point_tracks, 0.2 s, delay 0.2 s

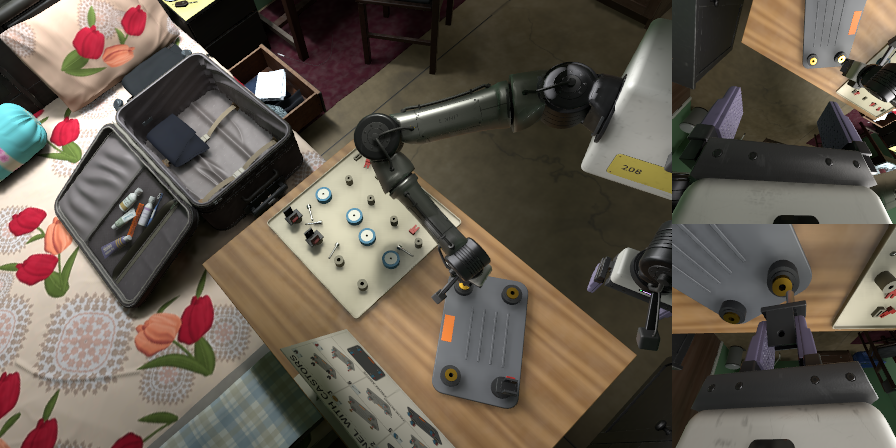R 334 121 1197, 28 25 92, -79 -49 38, 27. L 487 116 795, 15 43 89, -87 -38 33, 94. Base. Camera 1299, -15 -43 -89
0: (467.0, 262.8, 1.086)
1: (476.8, 276.4, 1.188)
2: (459.9, 266.3, 1.206)
10: (659.9, 267.8, 0.688)
11: (591.6, 278.2, 0.814)
12: (664.6, 307.4, 0.777)
base: (0.000, 0.000, 0.000)

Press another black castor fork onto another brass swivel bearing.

0: (516.1, 287.7, 1.060)
1: (516.1, 281.5, 1.173)
2: (507.5, 279.5, 1.178)
10: (660.2, 268.0, 0.688)
11: (591.8, 278.3, 0.814)
12: (664.8, 307.5, 0.776)
